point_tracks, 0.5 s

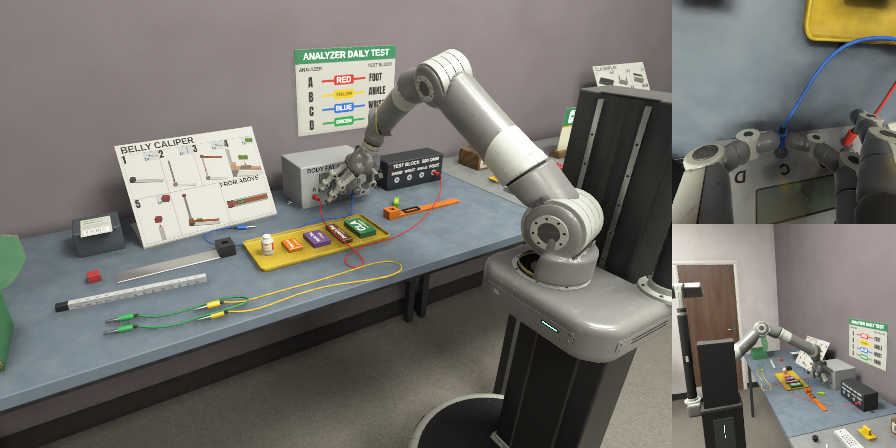R 49 -105 1502, -33 75 58, -86 3 -52, 6, tips 0 -17 159, 30 95 176, 0 11 161, -30 94 176. Base. Camera 604, -1 -90 -43
0: (362.0, 163.4, 1.433)
1: (352.4, 192.3, 1.509)
2: (346.1, 192.2, 1.496)
3: (0.000, -0.017, 0.159)
4: (0.030, 0.095, 0.176)
5: (0.000, 0.011, 0.161)
6: (-0.030, 0.094, 0.176)
base: (0.000, 0.000, 0.000)

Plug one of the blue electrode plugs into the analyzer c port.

0: (361.0, 161.9, 1.442)
1: (350.0, 190.7, 1.516)
2: (345.3, 190.7, 1.505)
3: (0.000, -0.001, 0.147)
4: (0.030, 0.094, 0.177)
5: (0.000, -0.011, 0.146)
6: (-0.030, 0.094, 0.177)
